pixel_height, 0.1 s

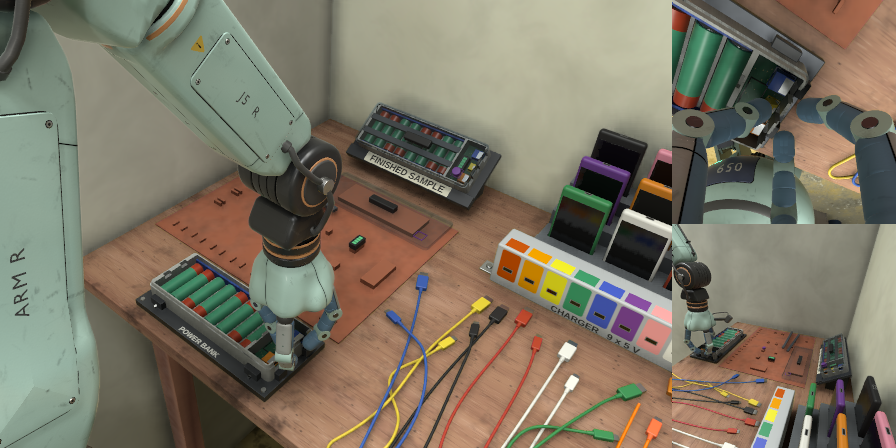R -30 568 485, 0 100 0, 79 0 -62, 22, tips 0 -19 146, 17 10 146, -16 9 146. Camera 608, 2 62 78, 100 -4 0

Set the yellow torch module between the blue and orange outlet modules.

R293341047500500500499t500499500i500500500m500500500
